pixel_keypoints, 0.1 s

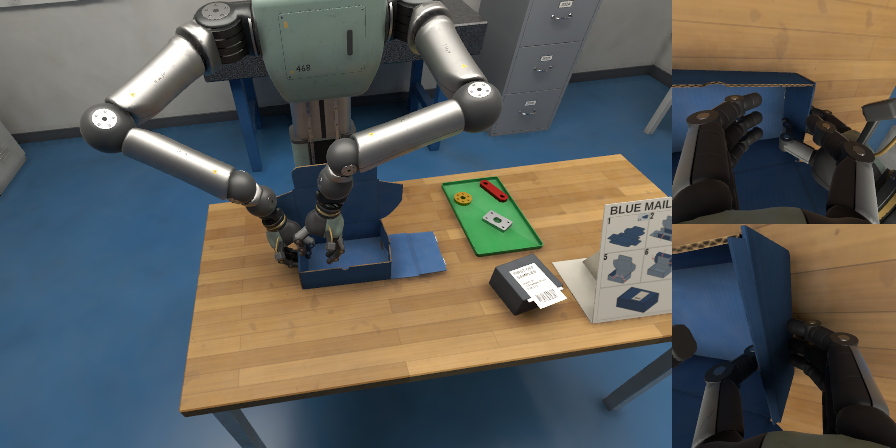R -100 92 1072, 35 63 69, -93 30 19, 12, tips 0 -19 143, 23 11 145, 0 11 144, -23 11 144. L -50 71 977, -21 70 69, -97 -8 -21, 50, tips 0 35 145, 23 -33 146, 0 -33 147, -23 -33 146. Base. Camera 869, -4 -69 -72

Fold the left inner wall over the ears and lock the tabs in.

R445509501467545502461549500t500522489i500491496m500489496r500490496 L494491505470537502493541503t500497500i500502500m500503500r500502500 B500500500
